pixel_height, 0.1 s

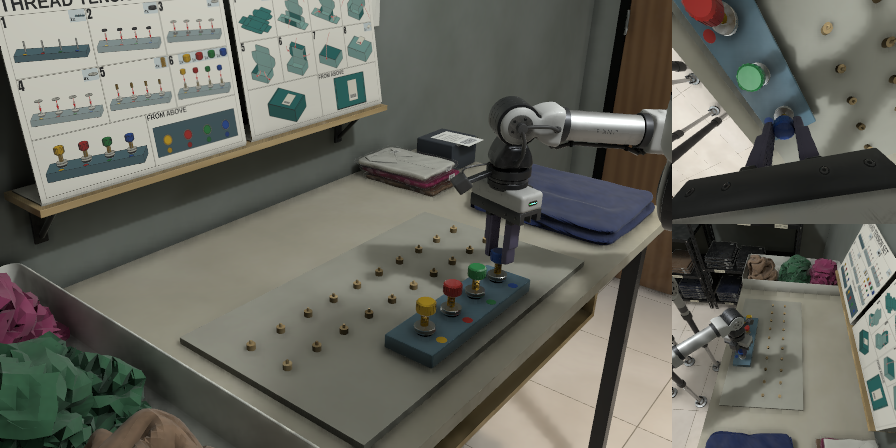R 274 506 1036, 0 100 1, -54 0 84, 27. Base. Camera 597, 0 40 92, 100 0 0

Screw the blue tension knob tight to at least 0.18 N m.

R499251091501504501515 B500500500
